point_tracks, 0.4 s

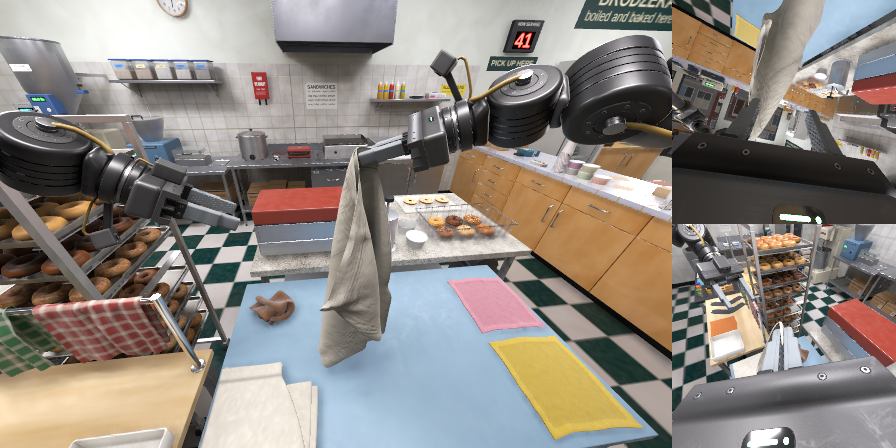R 54 -117 385, -88 15 45, 24 -68 69, 3. L -182 -17 382, 77 31 56, -44 -39 81, 64. Base. Head -12 32. Camera 1662, 0 -85 -52
0: (443.0, 131.0, 0.330)
1: (365.3, 157.9, 0.377)
2: (367.3, 151.5, 0.393)
10: (139.7, 184.9, 0.314)
11: (227.0, 205.2, 0.416)
12: (229.7, 222.8, 0.348)
base: (0.000, 0.000, 0.000)
head: (-0.201, 0.551)

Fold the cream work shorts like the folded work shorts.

0: (453.4, 121.0, 0.330)
1: (375.8, 154.2, 0.375)
2: (376.5, 149.3, 0.390)
10: (144.2, 238.7, 0.346)
11: (231.1, 235.8, 0.433)
12: (226.2, 264.0, 0.359)
head: (-0.200, 0.551)
